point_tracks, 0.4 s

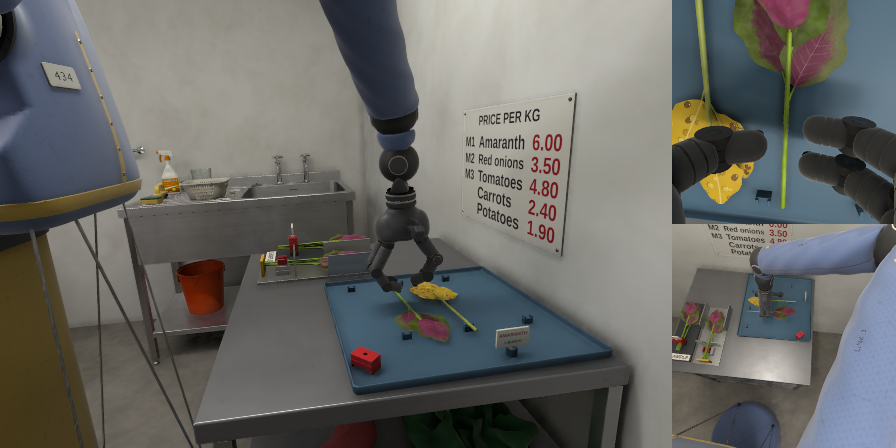R 149 132 787, 10 95 29, -98 15 -14, 24, tips 0 -24 159, 15 23 160, -15 22 160. Base. Camera 368, -6 -97 -23
0: (401.6, 231.7, 0.752)
1: (414.2, 282.9, 0.790)
2: (394.6, 286.4, 0.784)
3: (0.000, -0.024, 0.159)
4: (0.015, 0.023, 0.160)
5: (-0.015, 0.022, 0.160)
base: (0.000, 0.000, 0.000)

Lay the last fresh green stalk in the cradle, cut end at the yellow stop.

0: (403.4, 238.7, 0.752)
1: (415.8, 289.5, 0.790)
2: (396.5, 293.3, 0.783)
